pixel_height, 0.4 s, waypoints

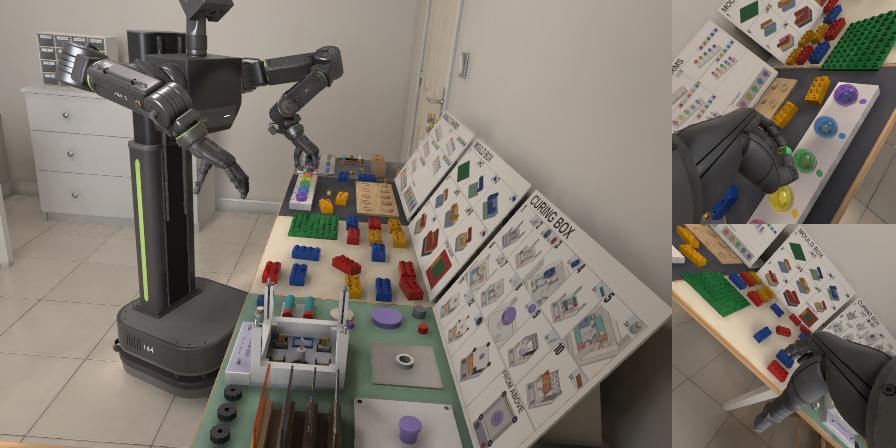R -219 348 1033, 0 100 0, 100 0 6, 81, tips 13 -10 103, 18 89 104, 3 90 105, -11 90 102, -24 88 86. L -62 444 1566, 0 100 0, -93 0 38, 4, tips 15 -27 90, 15 -49 91, 6 -38 55, -8 -35 50, -18 -34 45. Base. Camera 515, 3 36 93, 100 -8 0

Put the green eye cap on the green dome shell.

R220190167t500500500 L305176054500499499496t500497499i501503498m500500500r500500500l500500500 B500500500
